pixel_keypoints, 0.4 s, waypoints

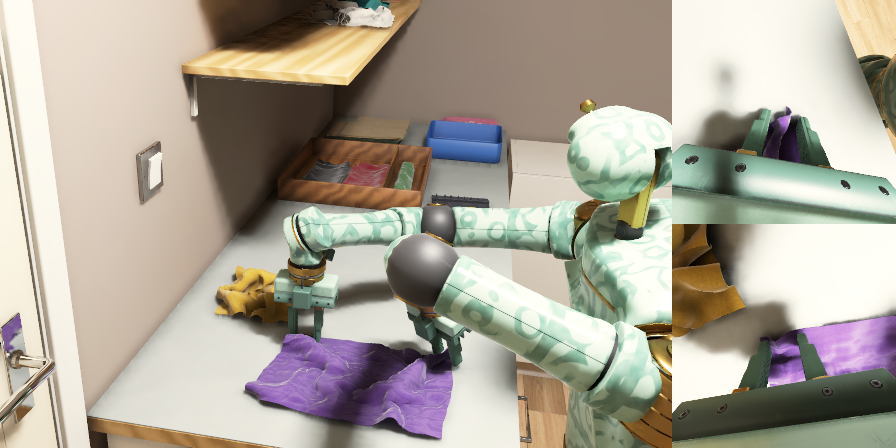R -57 206 1358, -3 92 40, 98 11 -16, 34. L 200 233 1305, 25 78 58, 64 32 -70, 34. Base. Camera 740, 3 -92 -39

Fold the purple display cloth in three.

R446572505432653505460658505 L618633475640715476617694477 B500500500
